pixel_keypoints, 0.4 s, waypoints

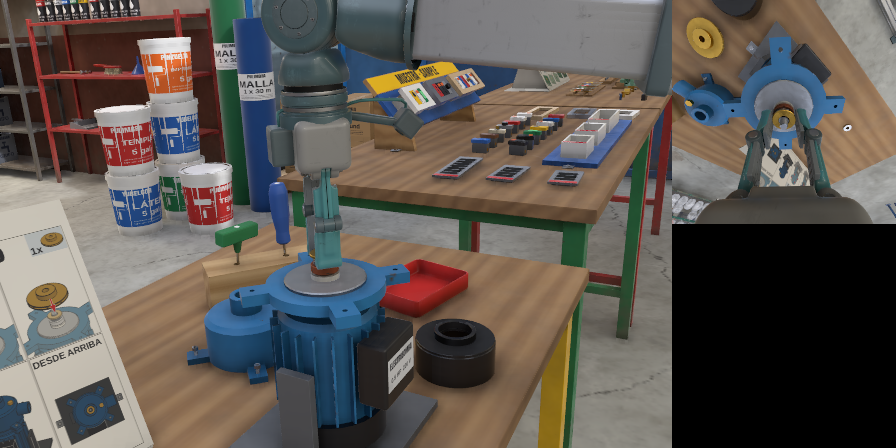R -13 23 649, 5 95 31, 25 29 -93, 28. Base. Camera 451, -5 -95 -31

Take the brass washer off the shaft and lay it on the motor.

R488301486490471484501489489 B500500500
